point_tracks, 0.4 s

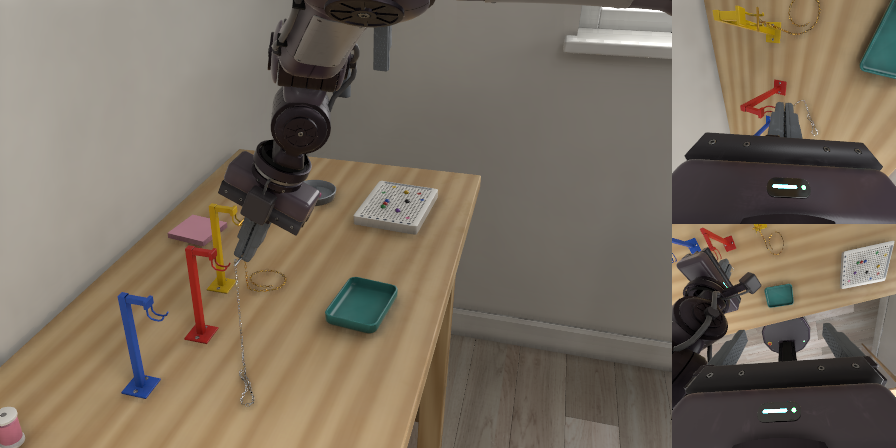R 34 -191 869, 2 88 48, 45 -44 78, 110. L -118 33 900, -37 74 55, 88 48 -5, 1. Camera 606, -1 -88 -48
0: (361.8, -27.1, 0.811)
1: (339.0, 87.0, 0.819)
2: (381.9, 59.4, 0.920)
10: (275.0, 176.4, 0.833)
11: (252.4, 251.8, 0.899)
12: (238.2, 244.0, 0.900)

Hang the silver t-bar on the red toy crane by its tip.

0: (361.9, -27.3, 0.811)
1: (339.0, 86.8, 0.819)
2: (381.9, 59.3, 0.920)
10: (272.1, 176.5, 0.835)
11: (249.3, 251.5, 0.901)
12: (235.8, 244.1, 0.902)
